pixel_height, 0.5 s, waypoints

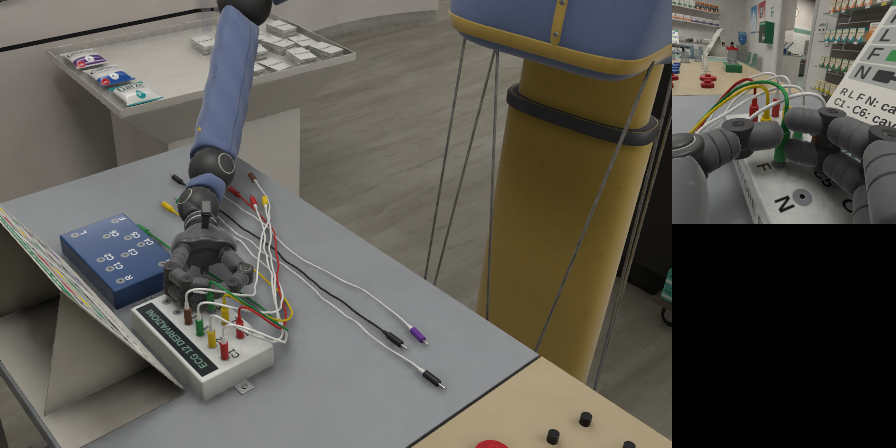R -173 759 967, 22 2 -98, -97 -5 -22, 0, tips 0 -12 160, 15 10 161, -15 11 161. Base. Camera 836, 2 54 84, 100 -3 0

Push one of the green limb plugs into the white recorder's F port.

R210300061501500500499t500519487i500484490m500485491 B500500500
